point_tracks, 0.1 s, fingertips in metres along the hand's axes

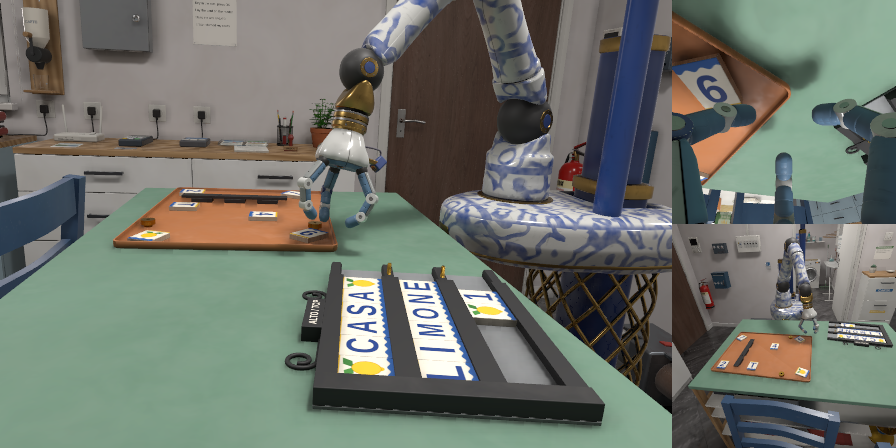R -13 -8 867, -22 98 1, 22 6 -97, 57, tips 0 -37 139, 32 18 139, -32 18 138. Base. Camera 259, 4 -97 -24
0: (343.2, 147.8, 0.866)
1: (322.9, 216.9, 0.905)
2: (332.4, 219.4, 0.830)
3 thumb: (0.000, -0.037, 0.139)
4 index: (0.032, 0.018, 0.139)
5 middle: (-0.032, 0.018, 0.138)
base: (0.000, 0.000, 0.000)

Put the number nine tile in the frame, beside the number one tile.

0: (323.6, 148.5, 0.907)
1: (302.2, 214.2, 0.943)
2: (315.7, 217.3, 0.871)
5 middle: (-0.032, 0.018, 0.139)
